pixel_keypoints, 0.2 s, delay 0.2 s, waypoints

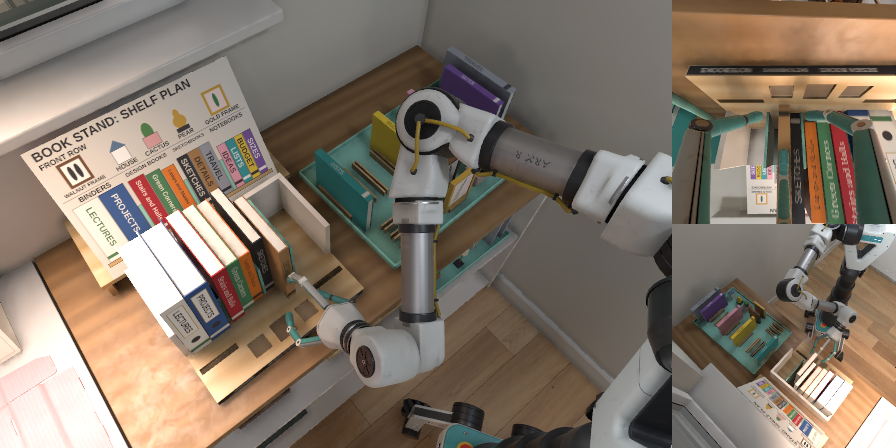R -72 146 994, -50 -20 84, -86 6 -50, 71, tips 0 -43 200, 37 21 200, -35 20 199. Base. Camera 1007, 0 -52 -85

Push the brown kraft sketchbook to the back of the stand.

R489630505482595506438605503t500500499i500500500m493504501 B500500500
